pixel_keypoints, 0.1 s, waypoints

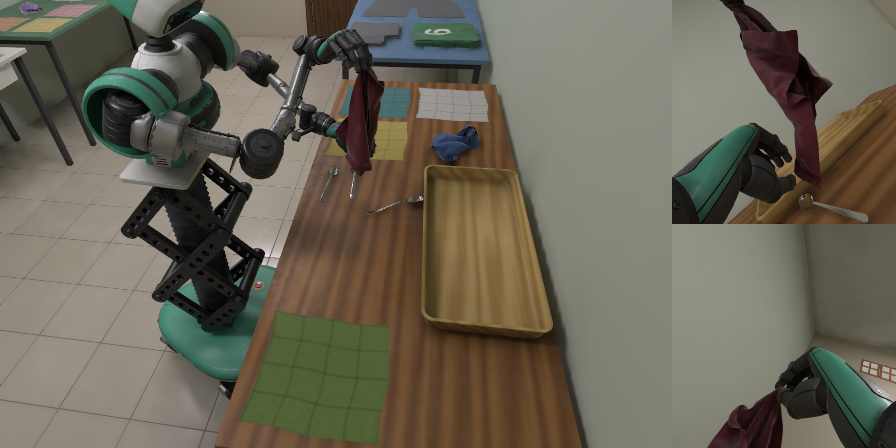R 68 -360 1031, 57 76 -33, 19 -50 -84, 0, tips 15 45 122, 20 55 125, 4 53 123, -13 50 122, -28 52 109. L 83 -196 1330, 61 78 16, -57 28 77, 17, tips 14 -30 125, 21 -61 125, 4 -63 125, -13 -62 121, -28 -63 110. Base. Camera 1680, -3 -75 -66

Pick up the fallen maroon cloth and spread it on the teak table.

R499214500528268500530258500t503519490i499486494m500496498r500501500l500500500 L498341507519394509528384504t501503500i500496500m500497500r500495500l500495500 B500500500
